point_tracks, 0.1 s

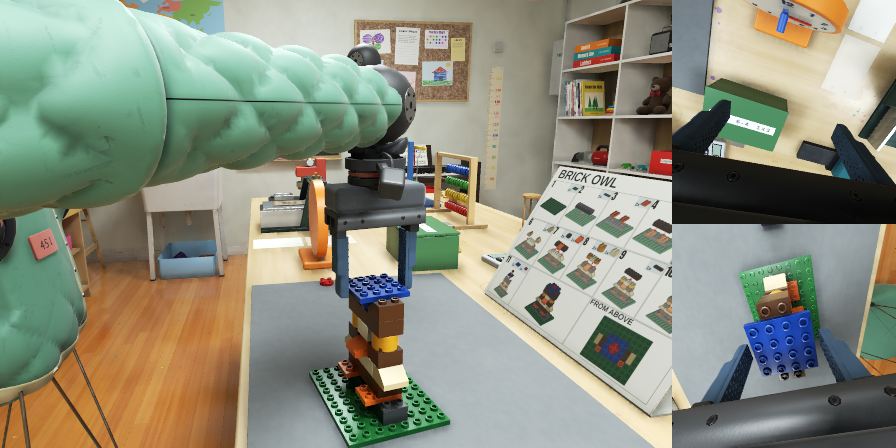R 47 71 556, 1 98 22, -94 8 -32, 73. L 71 -202 1188, 1 98 22, -26 -21 94, 110. Camera 358, -1 -98 -22
0: (374.1, 183.2, 0.529)
1: (407.1, 276.3, 0.571)
2: (337.6, 285.8, 0.541)
10: (362.5, 97.9, 1.162)
11: (354.9, 144.3, 1.249)
12: (370.5, 146.8, 1.127)

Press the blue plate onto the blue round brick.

0: (374.7, 182.3, 0.529)
1: (407.6, 275.4, 0.571)
2: (338.1, 284.8, 0.541)
10: (362.5, 97.9, 1.162)
11: (354.9, 144.4, 1.250)
12: (370.5, 146.8, 1.127)
